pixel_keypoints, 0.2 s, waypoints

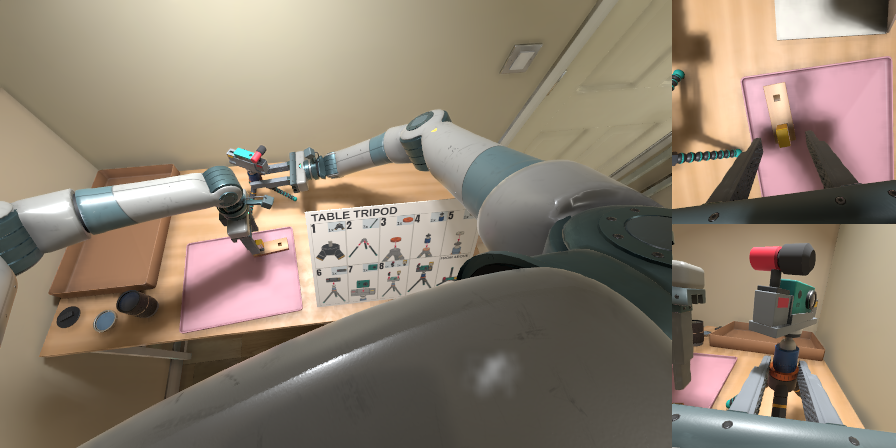R -256 -144 849, -99 15 7, -10 -87 48, 40. L -245 46 798, 0 49 87, 20 86 -48, 65. Base. Camera 1611, 0 -49 -87

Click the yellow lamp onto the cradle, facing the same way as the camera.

R456422499419441503420422498 L406491501419533510417509491 B500500500
